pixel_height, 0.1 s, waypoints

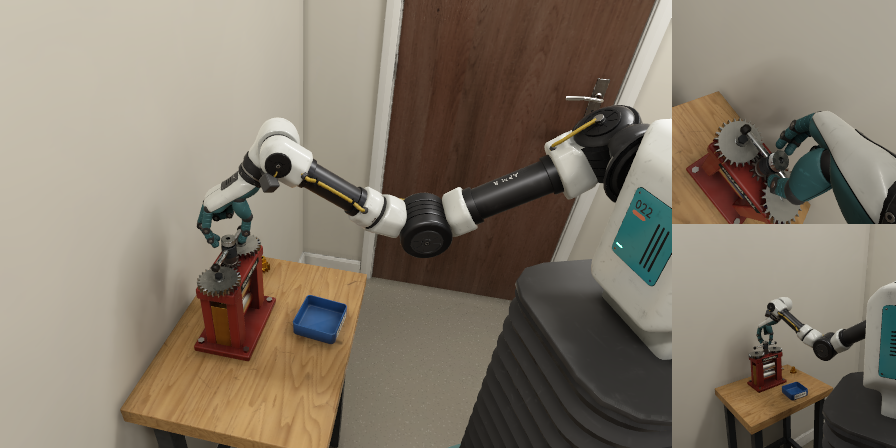R -188 544 722, 1 100 0, -99 1 -14, 35, tips 15 22 124, 24 72 126, 6 71 125, -10 40 62, -22 39 56. Base. Camera 789, 3 57 82, 100 -4 0

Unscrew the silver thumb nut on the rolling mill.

R227237245501580500499t500500500i499498500m500500500r500500503l501500503 B500499500
